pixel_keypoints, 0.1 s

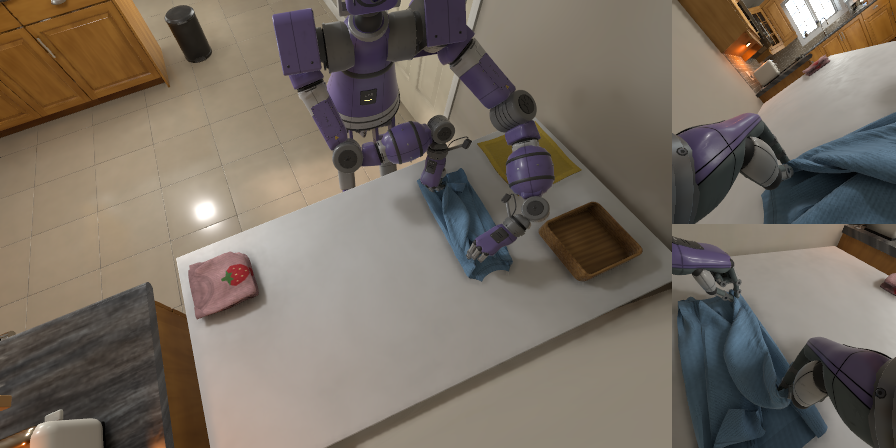R 361 -124 1136, 48 34 81, -54 84 -3, 0, tips 5 56 116, 20 35 116, 6 46 63, -11 43 56. L 426 99 1032, -17 60 78, 84 -32 43, 0, tips 15 -40 123, 17 -55 125, 7 -45 63, -10 -43 56. Base. Camera 1833, -9 -47 -88

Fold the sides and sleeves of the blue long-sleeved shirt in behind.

R590423501602443499598450500t514518490i503490493m500498501r500499500 L655513500t504468483i506531482m500500500r500500500
